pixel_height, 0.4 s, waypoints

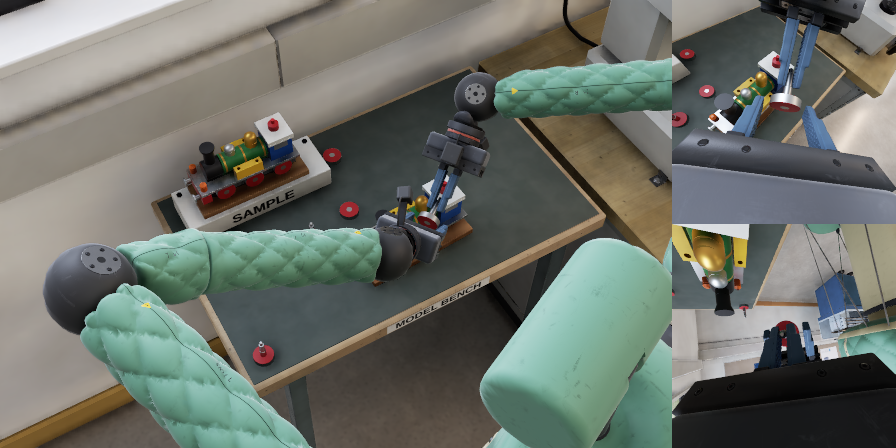R 132 1338 1008, -38 61 -69, 88 1 -47, 9. L 109 1345 965, 37 61 70, 88 0 -47, 55. Base. Camera 1552, -3 81 59, 100 4 0

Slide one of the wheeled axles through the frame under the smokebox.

R436203215500500500491 L425224208500500500460
